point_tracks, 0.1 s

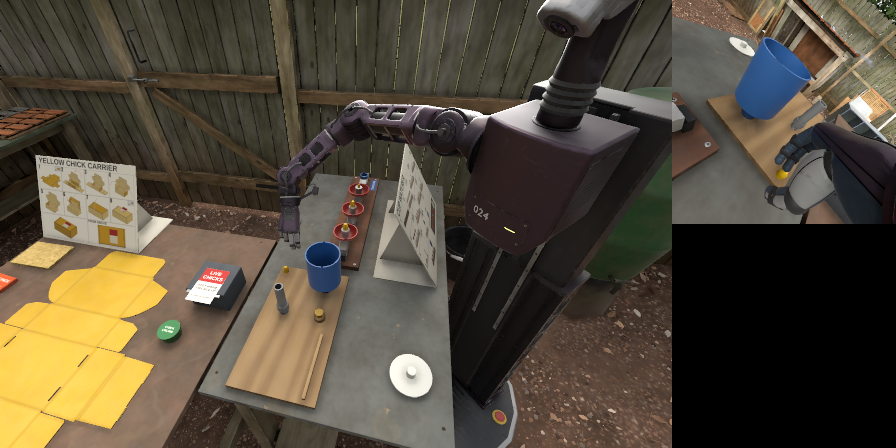R -123 55 964, 5 76 65, -2 65 -76, 24, tips 13 21 104, 19 58 105, 5 57 105, -8 34 55, -18 33 50. Base. Camera 758, -3 -76 -65
0: (290.8, 210.5, 0.887)
1: (296.9, 235.8, 0.981)
2: (295.3, 245.5, 0.948)
3: (0.013, 0.021, 0.104)
4: (0.019, 0.058, 0.105)
5: (0.005, 0.057, 0.105)
6: (-0.008, 0.034, 0.055)
7: (-0.018, 0.033, 0.050)
base: (0.000, 0.000, 0.000)

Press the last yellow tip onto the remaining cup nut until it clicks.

0: (280.9, 223.6, 0.869)
1: (287.6, 248.0, 0.964)
2: (285.5, 258.4, 0.930)
4: (0.020, 0.059, 0.105)
